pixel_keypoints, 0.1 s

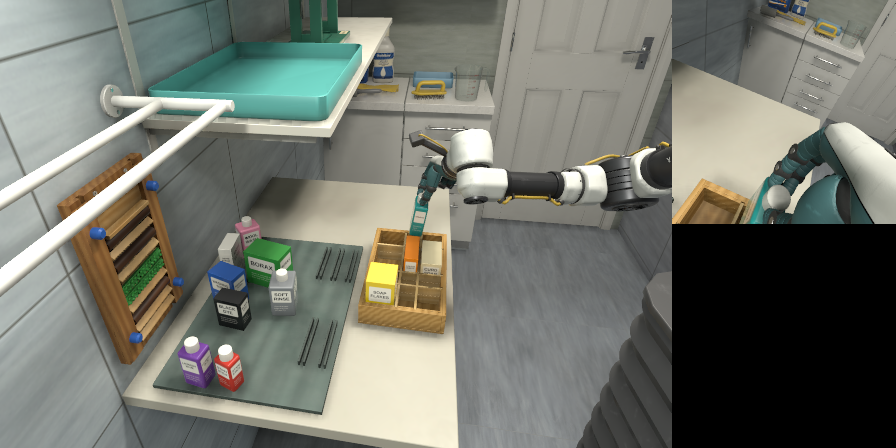R 205 -67 1051, -29 71 64, 21 -61 77, 16, tips 15 28 124, 24 58 126, 7 59 125, -10 43 56, -22 42 51. Base. Camera 696, -2 -84 -54

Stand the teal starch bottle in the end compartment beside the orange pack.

R609403508586468512587461501t503518495i498490497m499493496r500500500l500500500 B500500500
